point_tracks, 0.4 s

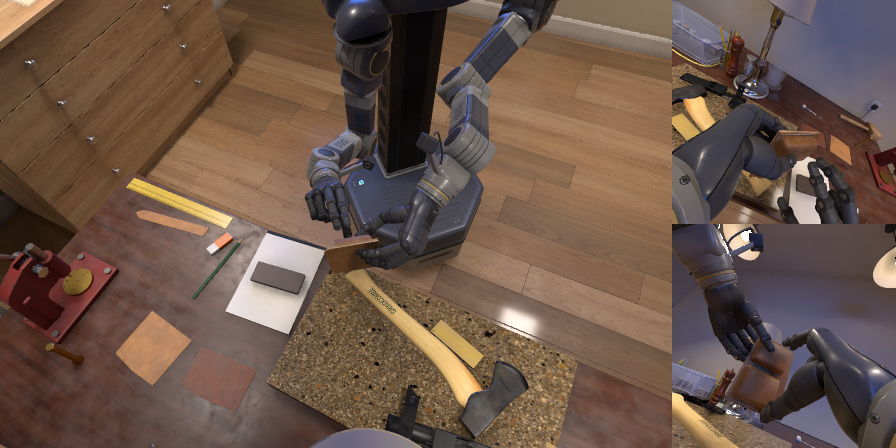R 17 16 829, 24 91 -35, -14 -32 -94, 96, tips 15 -13 123, 24 103 125, 6 106 125, -10 40 66, -21 39 60. L 48 36 767, -85 32 43, -10 -89 45, 16, tips 15 -30 124, 22 -61 126, 5 -61 125, -12 -60 121, -28 -58 109. Camera 1633, -8 -52 -85
0: (329.3, 175.5, 0.871)
1: (347.7, 240.2, 0.884)
2: (340.2, 221.3, 0.775)
3: (0.015, -0.013, 0.123)
4: (0.024, 0.103, 0.125)
5: (0.006, 0.106, 0.125)
6: (-0.010, 0.040, 0.066)
7: (-0.021, 0.039, 0.060)
10: (427.9, 222.0, 0.715)
11: (361.7, 234.5, 0.775)
12: (364.3, 253.6, 0.758)
13: (0.015, -0.030, 0.124)
14: (0.022, -0.061, 0.126)
15: (0.005, -0.061, 0.125)
16: (-0.012, -0.060, 0.121)
17: (-0.028, -0.058, 0.109)

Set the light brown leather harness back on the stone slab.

0: (332.1, 175.9, 0.873)
1: (351.5, 240.6, 0.877)
2: (344.7, 217.6, 0.771)
4: (0.024, 0.106, 0.124)
5: (0.006, 0.107, 0.125)
7: (-0.021, 0.039, 0.059)
10: (427.9, 221.9, 0.715)
11: (362.2, 238.2, 0.772)
12: (363.8, 249.6, 0.762)
13: (0.013, -0.058, 0.113)
14: (0.020, -0.044, 0.120)
15: (0.005, -0.057, 0.124)
16: (-0.012, -0.054, 0.119)
17: (-0.027, -0.057, 0.109)
